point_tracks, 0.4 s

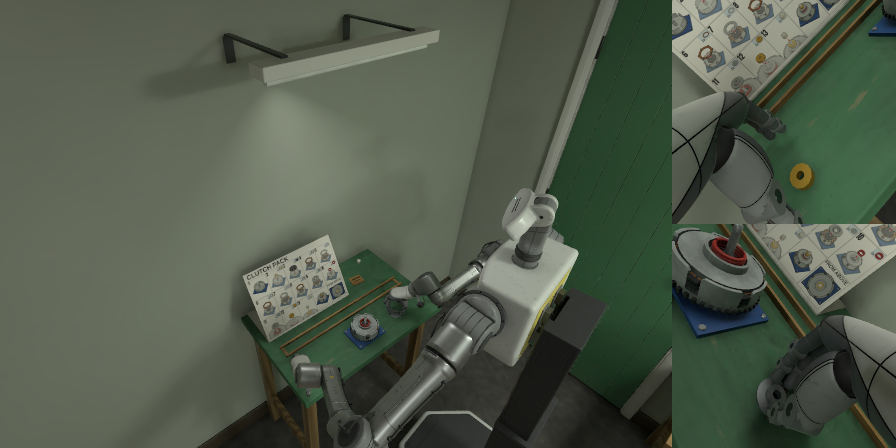R 258 379 1739, -1 79 61, -93 -24 29, 23, tips 15 31 135, 26 68 136, 7 70 135, -11 44 69. L -113 564 1475, -1 76 65, 35 61 -71, 104, tips 9 10 133, 26 -111 135, 7 -112 136, -11 -43 71. Camera 1377, -1 -80 -61
0: (397.4, 291.2, 1.665)
1: (399.1, 311.6, 1.733)
2: (389.6, 308.7, 1.745)
3: (0.015, 0.031, 0.135)
4: (0.026, 0.068, 0.136)
5: (0.007, 0.070, 0.135)
6: (-0.011, 0.044, 0.069)
10: (302.8, 358.3, 1.397)
11: (309.4, 391.3, 1.431)
12: (299.4, 361.7, 1.519)
13: (0.009, 0.010, 0.133)
14: (0.026, -0.111, 0.135)
15: (0.007, -0.112, 0.136)
16: (-0.011, -0.043, 0.071)

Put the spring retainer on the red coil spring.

0: (397.3, 279.0, 1.614)
1: (397.1, 300.0, 1.684)
2: (391.1, 298.2, 1.691)
3: (0.016, 0.042, 0.132)
4: (0.025, 0.060, 0.134)
5: (0.007, 0.068, 0.134)
6: (-0.011, 0.044, 0.065)
10: (302.8, 358.2, 1.397)
11: (309.4, 391.2, 1.431)
12: (299.5, 361.7, 1.519)
14: (0.026, -0.112, 0.135)
16: (-0.011, -0.044, 0.071)
